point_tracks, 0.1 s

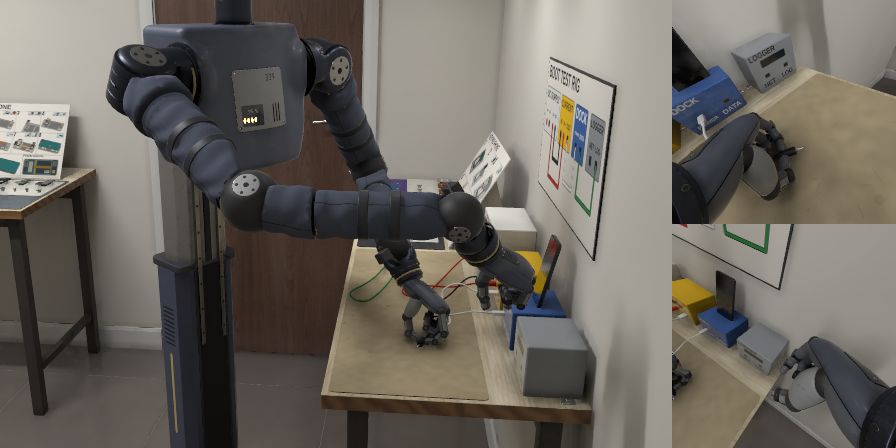R 267 130 1196, -7 77 63, 99 -1 13, 11, tips 15 29 124, 15 66 126, 6 43 74, -10 40 66, -22 39 60. L 180 250 1484, -16 99 -3, -90 -13 41, 0, tips 18 -34 106, 20 -56 108, 6 -44 65, -10 -40 58, -22 -41 53. Base. Camera 685, 1 -95 -30
0: (512.9, 246.9, 1.120)
1: (487.6, 301.8, 1.194)
2: (505.5, 301.2, 1.197)
3: (0.015, 0.029, 0.124)
4: (0.015, 0.066, 0.126)
5: (0.006, 0.043, 0.074)
6: (-0.010, 0.040, 0.066)
7: (-0.022, 0.039, 0.060)
10: (431.7, 286.9, 1.487)
11: (418.0, 343.7, 1.488)
12: (427.4, 345.7, 1.480)
13: (0.018, -0.034, 0.106)
14: (0.020, -0.056, 0.108)
15: (0.006, -0.044, 0.065)
16: (-0.010, -0.040, 0.058)
17: (-0.022, -0.041, 0.053)
base: (0.000, 0.000, 0.000)

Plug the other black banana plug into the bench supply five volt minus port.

0: (513.0, 247.0, 1.120)
1: (487.7, 301.9, 1.194)
2: (505.6, 301.4, 1.197)
3: (0.015, 0.028, 0.125)
4: (0.015, 0.065, 0.126)
5: (0.006, 0.044, 0.074)
7: (-0.021, 0.039, 0.060)
10: (432.5, 282.9, 1.484)
11: (418.8, 339.9, 1.485)
12: (428.1, 341.8, 1.477)
13: (0.019, -0.042, 0.102)
14: (0.021, -0.048, 0.104)
15: (0.006, -0.045, 0.063)
16: (-0.010, -0.041, 0.057)
17: (-0.021, -0.042, 0.051)
